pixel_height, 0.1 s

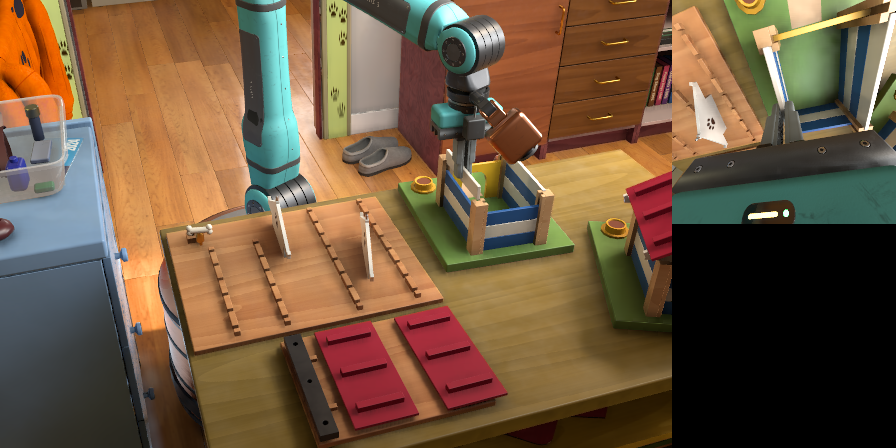R 216 700 1198, 1 100 -5, 97 0 24, 5. Camera 839, 0 56 83, 100 1 0

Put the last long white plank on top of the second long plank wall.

R462174129504500501495
